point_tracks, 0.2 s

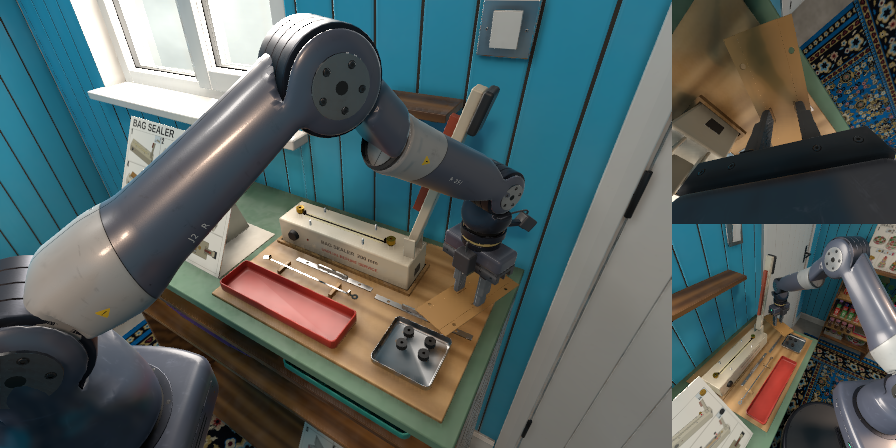R 245 124 703, 5 81 59, 57 46 -68, 35. Base. Camera 600, -6 -81 -59
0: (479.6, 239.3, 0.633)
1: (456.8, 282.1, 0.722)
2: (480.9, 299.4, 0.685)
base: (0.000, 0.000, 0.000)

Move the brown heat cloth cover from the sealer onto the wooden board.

0: (485.3, 232.7, 0.667)
1: (463.3, 276.8, 0.751)
2: (485.8, 287.6, 0.724)
